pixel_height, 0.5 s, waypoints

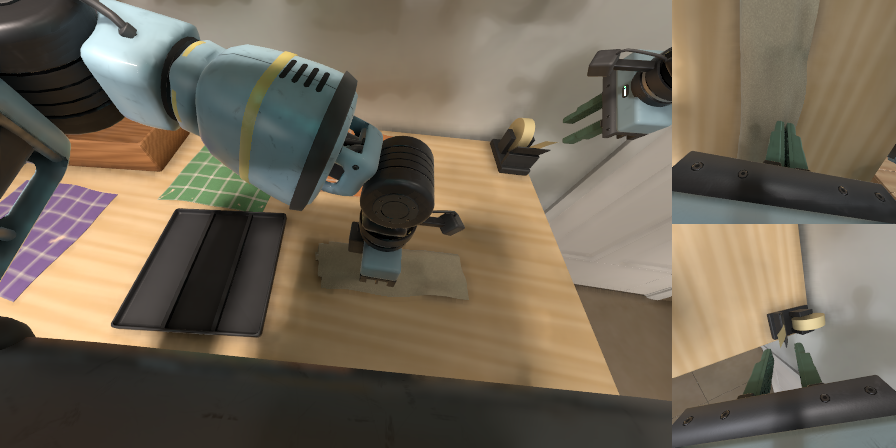R 450 266 407, 4 87 50, 10 -50 86, 30. L 65 383 170, 1 100 -1, -18 -1 -98, 2. Base. Head 5 55. Camera 431, 0 82 57, 100 0 0

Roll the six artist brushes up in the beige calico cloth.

R573127165 L372271040500500500504 B499500500
